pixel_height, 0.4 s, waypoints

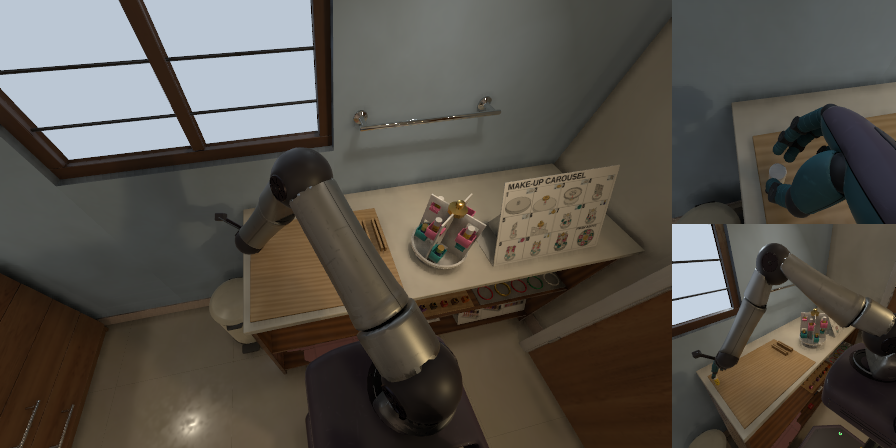R -292 766 557, -47 87 18, 36 0 93, 25, tips 15 27 124, 24 68 125, 6 68 125, -10 40 65, -21 40 58. Base. Head -11 52. Camera 853, 0 79 61, 100 0 0

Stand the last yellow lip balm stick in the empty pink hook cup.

R252235070500500500489t500505500i500493500m500493500r500500501l500500500 B500500500 E501500
